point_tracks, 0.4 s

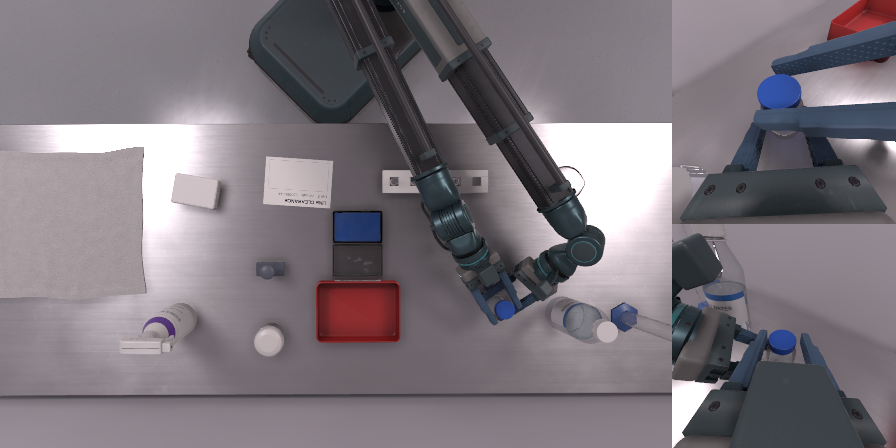R 346 178 1031, 53 77 35, -83 56 1, 49. L 343 180 1093, -54 59 60, -74 -67 -1, 45. Camera 1108, 0 1 -100
0: (478.3, 265.9, 0.989)
1: (517.2, 300.0, 1.031)
2: (489.4, 318.8, 1.031)
10: (535.7, 276.9, 1.021)
11: (481.6, 295.7, 1.092)
12: (503.6, 315.7, 1.093)

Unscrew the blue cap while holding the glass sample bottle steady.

0: (481.4, 263.9, 0.990)
1: (511.8, 304.4, 1.031)
2: (495.6, 314.1, 1.031)
10: (535.8, 277.1, 1.021)
11: (486.0, 299.8, 1.093)
12: (499.2, 311.8, 1.094)
